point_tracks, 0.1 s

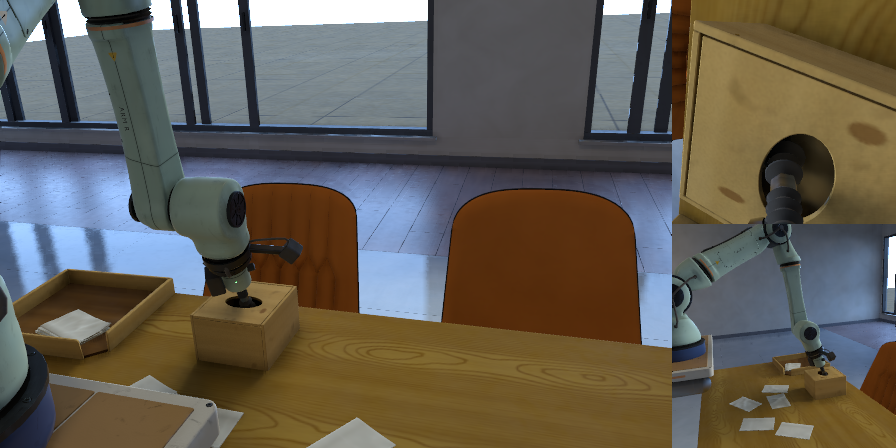R -135 127 942, 16 75 64, 23 61 -76, 40. Camera 506, -5 -93 -35
0: (225.4, 249.7, 0.864)
1: (244.5, 292.7, 0.964)
2: (249.1, 320.6, 0.919)

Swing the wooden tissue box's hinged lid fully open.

0: (229.7, 239.9, 0.874)
1: (245.0, 290.7, 0.966)
2: (248.8, 315.8, 0.917)
